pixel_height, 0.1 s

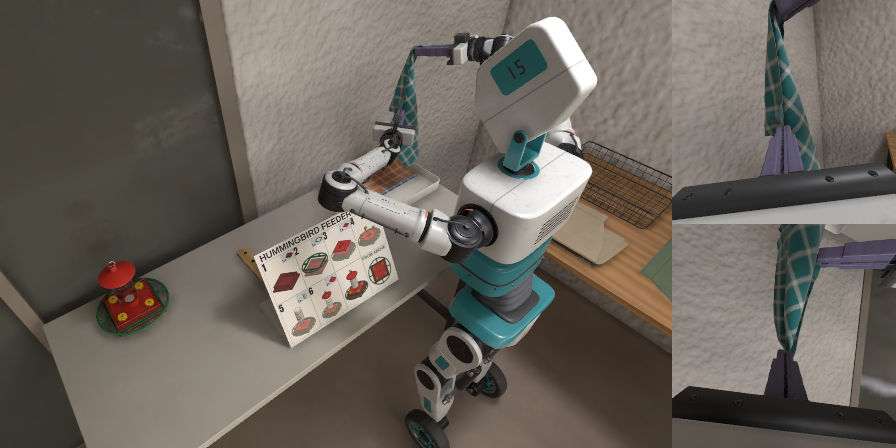R 262 542 1356, -80 24 56, -57 0 -82, 2. L 219 745 1323, 26 5 96, 97 0 -26, 2. Base. Camera 1120, 0 69 72, 100 0 0

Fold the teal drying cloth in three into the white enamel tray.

R419050578501499499498 L399114375499500501498
